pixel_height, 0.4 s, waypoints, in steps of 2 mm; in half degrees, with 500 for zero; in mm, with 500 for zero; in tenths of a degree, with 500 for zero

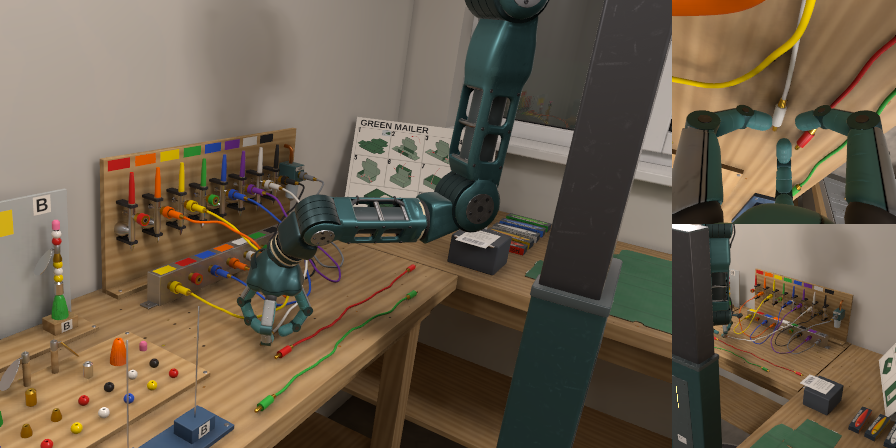R -58 539 938, -2 100 -4, 83 -1 -55, 30, tips 0 -24 136, 20 12 137, -20 11 136. Base. Camera 1403, 3 32 95, 99 -10 0

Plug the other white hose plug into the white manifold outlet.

R273332435496483503500t500499500i500500500m501500499 B500500500
